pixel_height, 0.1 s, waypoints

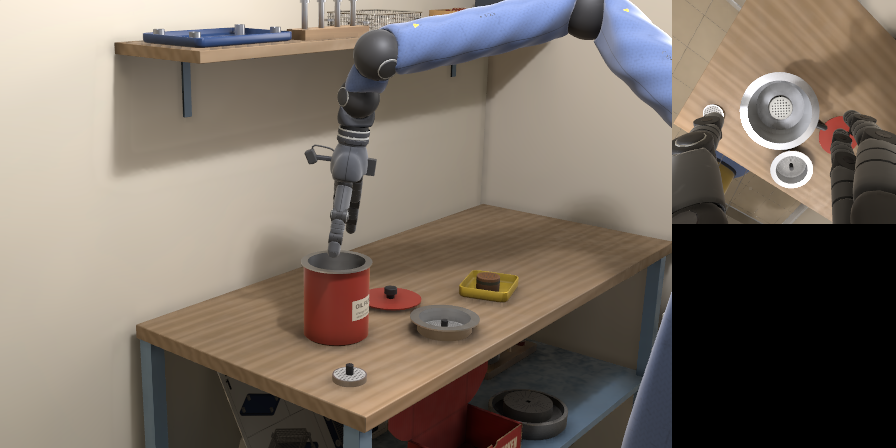R 13 499 1697, -12 99 2, 11 -1 99, 152, tips 0 -92 177, 15 89 179, -15 83 183. Base. Camera 708, 0 27 96, 100 -1 0

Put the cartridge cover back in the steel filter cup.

R339232208500500500499t500502500i500499499m500508494 B500500500
